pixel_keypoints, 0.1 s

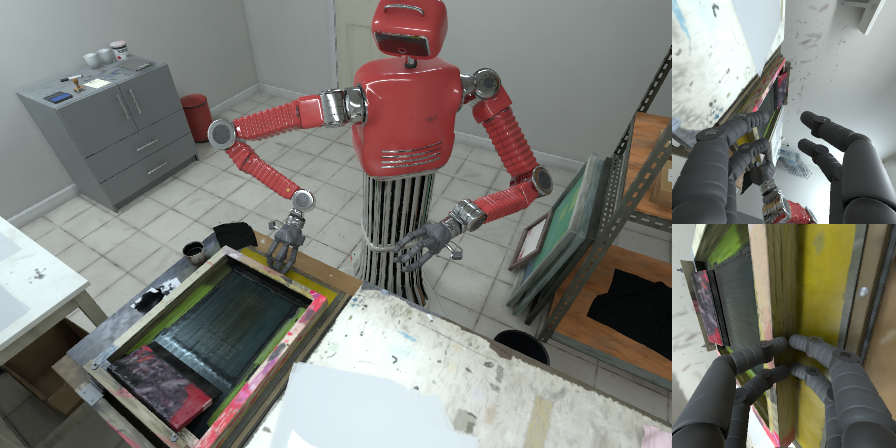R -192 145 1191, -38 92 -1, 39 17 91, 1, tips 18 -3 140, 18 14 146, -18 14 146, -18 -1 140. L 179 94 1009, -84 50 -20, -15 -57 -81, 34, tips 18 26 147, 18 -25 146, -18 -25 147, -18 25 147. Camera 946, -5 -73 -68

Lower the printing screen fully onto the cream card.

R452518497435570492440570501t500488506i500500500m500500500r500487506 L599518499565543496565560502t500501500i500501500m500500500r500500500
